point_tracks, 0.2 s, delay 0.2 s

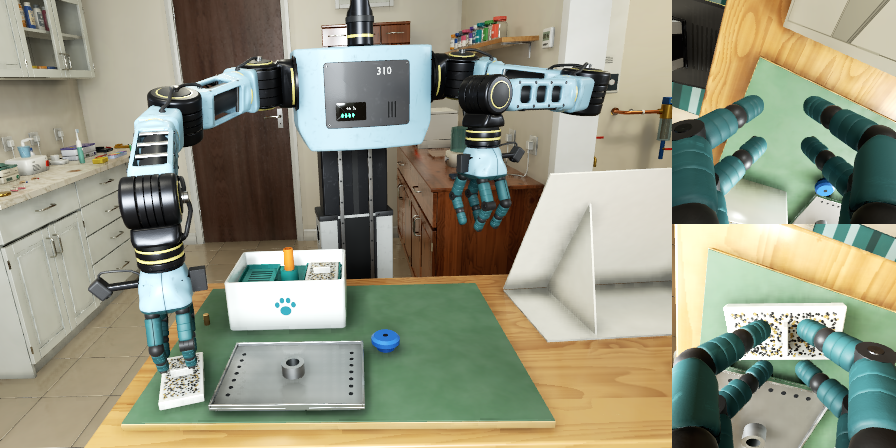R -222 181 656, 4 95 29, -27 -27 92, 18, tips 18 -17 131, 19 17 131, -19 17 131, -19 -17 131. L 262 -9 863, 4 96 28, 39 25 -89, 28, tips 18 22 131, 19 -23 131, -19 -22 131, -19 22 131. Base. Camera 416, -4 -95 -29
0: (163.0, 273.4, 0.621)
1: (175.5, 360.2, 0.639)
2: (176.5, 345.8, 0.674)
3: (0.018, -0.017, 0.131)
4: (0.019, 0.017, 0.131)
5: (-0.019, 0.017, 0.131)
6: (-0.019, -0.017, 0.131)
10: (481.0, 152.7, 0.829)
11: (486.4, 221.4, 0.842)
12: (469.2, 215.1, 0.884)
13: (0.018, 0.022, 0.131)
14: (0.019, -0.023, 0.131)
15: (-0.019, -0.022, 0.131)
16: (-0.019, 0.022, 0.131)
base: (0.000, 0.000, 0.000)

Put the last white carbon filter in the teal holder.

0: (166.3, 285.2, 0.627)
1: (178.5, 369.4, 0.648)
2: (179.3, 356.4, 0.679)
3: (0.018, -0.013, 0.131)
4: (0.019, 0.012, 0.131)
5: (-0.019, 0.012, 0.131)
6: (-0.019, -0.011, 0.131)
10: (481.1, 152.7, 0.829)
11: (486.4, 221.3, 0.842)
12: (469.3, 215.1, 0.884)
14: (0.019, -0.022, 0.131)
